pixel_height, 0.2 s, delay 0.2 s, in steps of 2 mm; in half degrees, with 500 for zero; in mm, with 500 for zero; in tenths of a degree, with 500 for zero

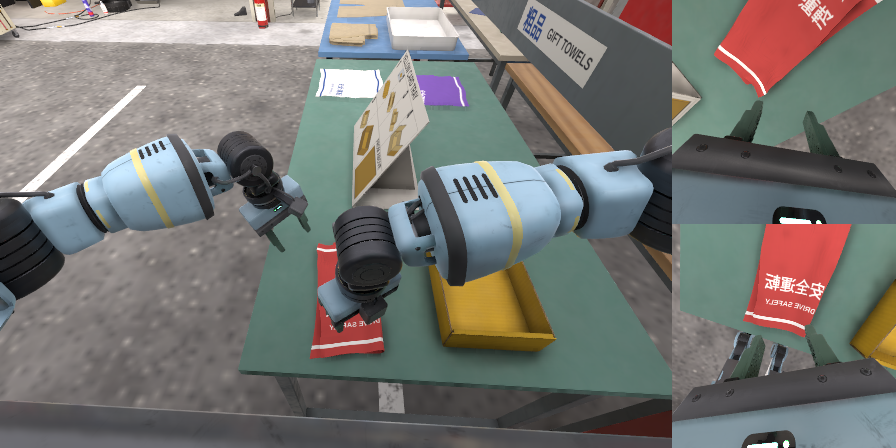R 32 481 226, -1 100 7, 85 -3 52, 57. L -91 490 404, 25 97 4, -76 22 -61, 57. Base. Camera 1396, 0 75 67, 100 0 0

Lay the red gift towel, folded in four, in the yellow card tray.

R370308459499484509503 L290236456491487505500 B500500500
